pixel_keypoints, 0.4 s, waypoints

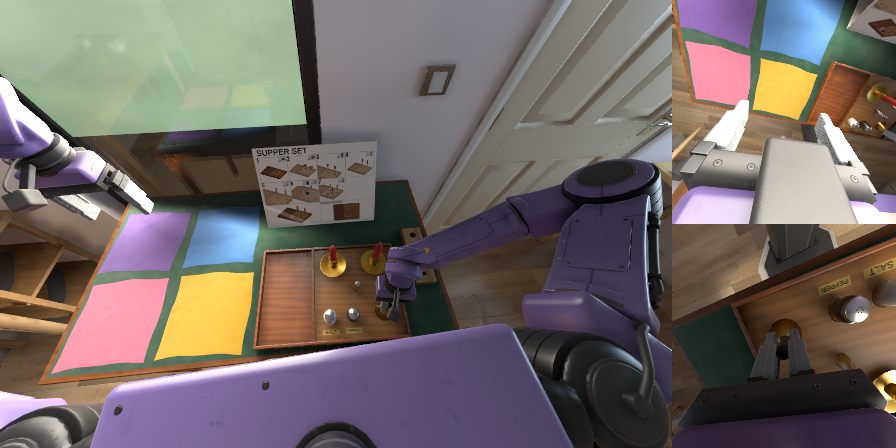R 150 243 650, -3 73 68, -99 -9 5, 17. L -437 -31 450, 0 53 85, 99 -12 7, 94. Base. Head -8 58. Camera 760, 0 -53 -85

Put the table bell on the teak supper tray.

R559589502562625500539621503 L220408502 B500500500
